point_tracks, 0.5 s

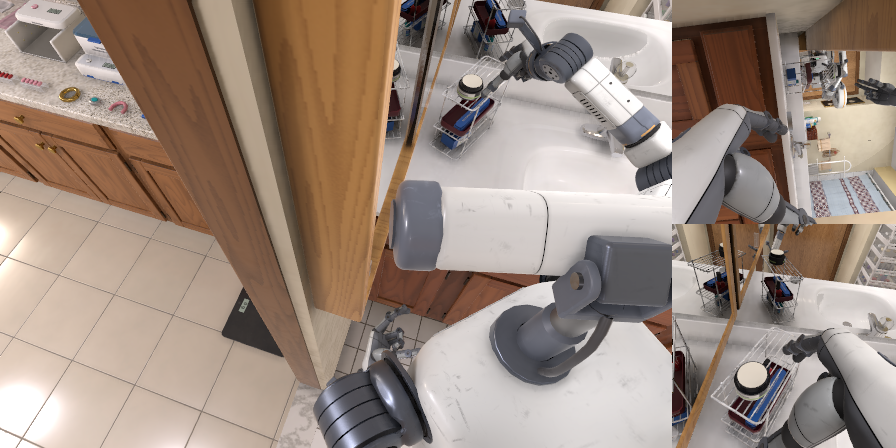R 351 -322 885, -38 20 91, 54 -75 39, 96, tips 15 -12 123, 24 106 124, 6 106 125, -10 40 64, -22 39 58. L 166 241 917, 82 -48 -30, 15 70 -69, 90, tips 15 6 125, 24 -100 126, 7 -99 126, -10 -41 66, -22 -39 60. Camera 913, -2 -51 -86
0: (542.3, 41.9, 0.777)
1: (485.5, 91.5, 0.863)
2: (506.1, 59.1, 0.908)
3: (0.015, -0.012, 0.123)
4: (0.024, 0.106, 0.124)
5: (0.006, 0.106, 0.125)
6: (-0.010, 0.040, 0.064)
7: (-0.022, 0.039, 0.058)
10: (363.5, 350.3, 0.953)
11: (415.7, 352.5, 0.878)
12: (401.9, 309.0, 0.955)
13: (0.015, 0.006, 0.125)
14: (0.024, -0.100, 0.126)
15: (0.007, -0.099, 0.126)
16: (-0.010, -0.041, 0.066)
17: (-0.022, -0.039, 0.060)

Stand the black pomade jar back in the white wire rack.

0: (548.3, 47.9, 0.734)
1: (487.8, 99.5, 0.820)
2: (509.2, 65.5, 0.866)
5: (0.006, 0.107, 0.126)
6: (-0.010, 0.040, 0.066)
7: (-0.022, 0.039, 0.059)
10: (363.6, 350.4, 0.953)
11: (415.7, 352.6, 0.878)
12: (402.0, 309.1, 0.955)
15: (0.006, -0.100, 0.125)
16: (-0.010, -0.041, 0.065)
